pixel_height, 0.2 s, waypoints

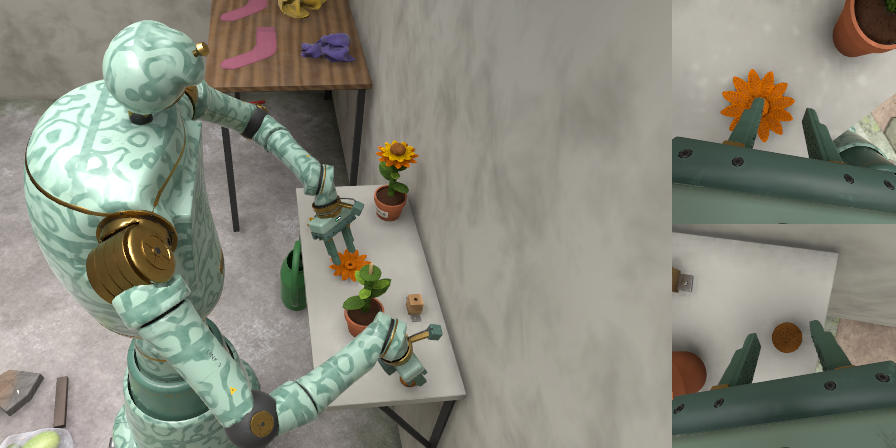R 215 1083 637, 39 90 21, 48 0 -88, 58. L 68 1054 936, 33 90 -29, -66 0 -75, 46. Base. Camera 1131, 3 71 70, 100 -5 0

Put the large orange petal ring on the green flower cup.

R411367048 L348255050500500500500 B500500500
